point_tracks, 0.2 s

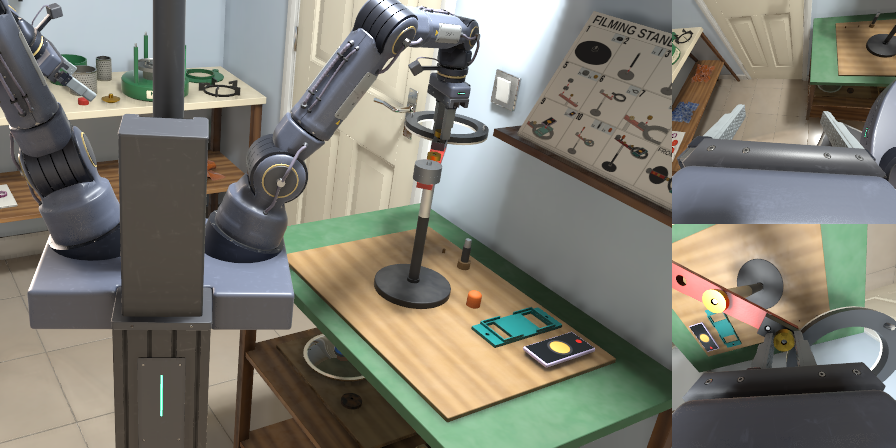R 239 -210 1776, -10 89 44, -34 -45 83, 28. L -553 -307 1691, 47 38 80, 54 59 -60, 110. Base. Camera 1717, 10 -89 -44
0: (449.5, 78.6, 1.724)
1: (445.5, 134.0, 1.756)
2: (435.9, 126.5, 1.796)
10: (35.2, 49.2, 1.595)
11: (88.9, 95.1, 1.652)
12: (68.0, 66.3, 1.730)
base: (0.000, 0.000, 0.000)

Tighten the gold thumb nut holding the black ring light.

0: (449.6, 78.8, 1.725)
1: (440.6, 131.9, 1.768)
2: (440.7, 129.1, 1.786)
10: (35.2, 49.3, 1.595)
11: (89.0, 95.1, 1.651)
12: (68.0, 66.3, 1.730)
